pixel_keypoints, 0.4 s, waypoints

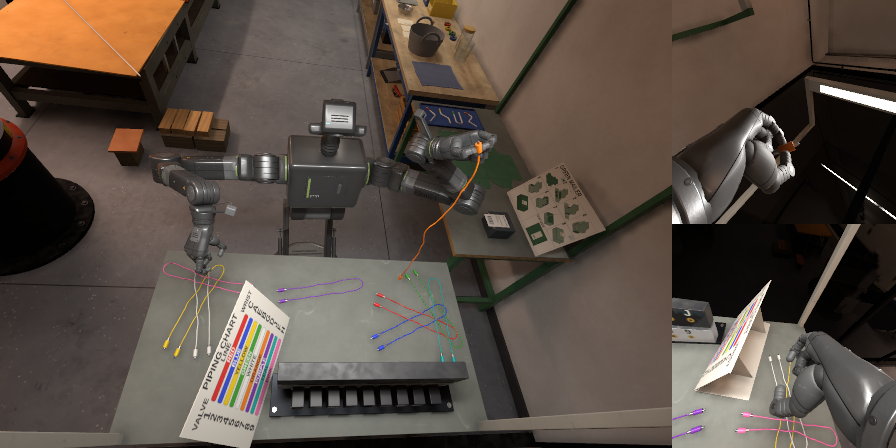R -364 121 936, 17 66 73, -39 72 -56, 25, tips 16 19 106, 16 74 108, 6 44 74, -10 40 66, -21 39 60. L 340 -170 720, -1 52 -86, -93 32 20, 2, tips 18 -34 106, 19 -57 109, 6 -46 63, -10 -43 56, -22 -42 51. Base. Camera 2057, 15 -56 -81

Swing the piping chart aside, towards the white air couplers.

R356521501383547504372569498t501500500i500500500m500500500r500500500l500500499 L621367496635390494642386496t500493497i501509495m500500500r500501500l500500500 B481419477
